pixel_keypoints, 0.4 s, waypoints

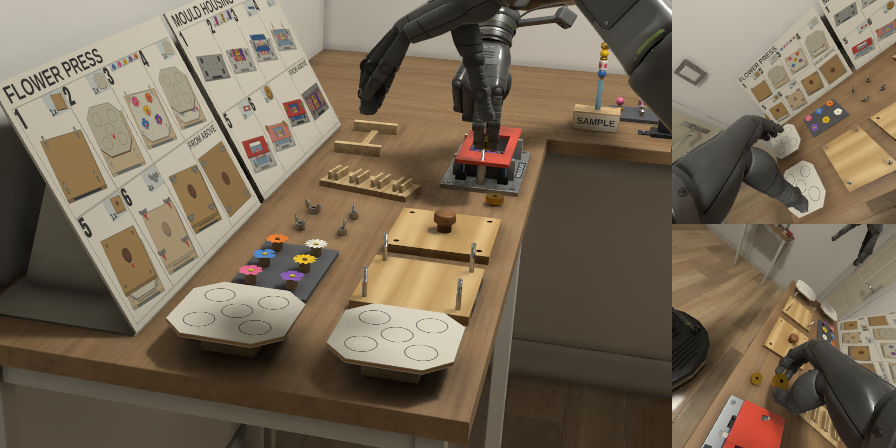R 224 -126 1545, -2 93 36, -30 34 -89, 18, tips 15 31 124, 24 64 126, 6 64 125, -10 43 56, -22 41 51. L 96 -123 1086, -3 93 37, 97 12 -23, 96, tips 15 12 123, 21 -106 124, 4 -106 125, -13 -107 122, -28 -104 102. Base. Camera 1340, 3 -93 -37

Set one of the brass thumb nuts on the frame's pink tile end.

R655245513646361509651368517t502514496i498491497m501493498r500500500l500500500 L599149499 B500499500
